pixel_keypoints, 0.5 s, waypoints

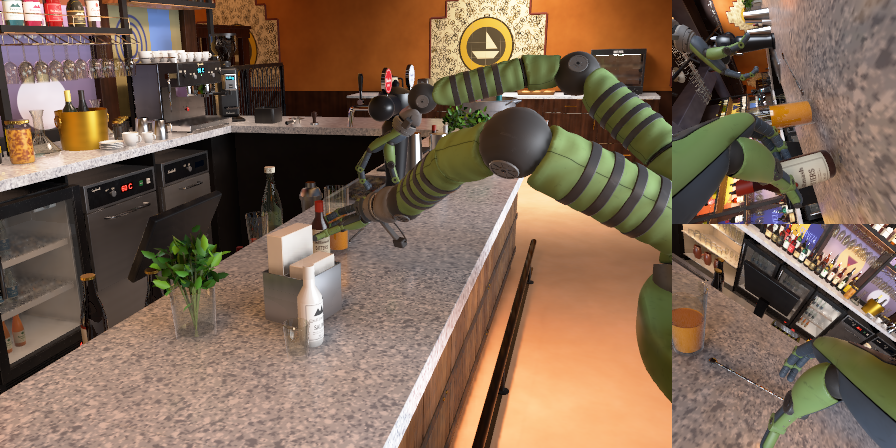R 131 -106 1709, 6 96 26, -93 -4 35, 80, tips 15 -7 144, 23 88 144, 6 88 143. L -34 18 1441, -88 39 29, -15 35 -93, 41, tips 16 -15 147, 23 -70 144, 6 -70 144. Camera 488, -3 -96 -27

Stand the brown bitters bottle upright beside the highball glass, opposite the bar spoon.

R545374500566440499529440501t500500500i500500500m500500500 L531487502482523507485512497t502478500i498518495m500510497
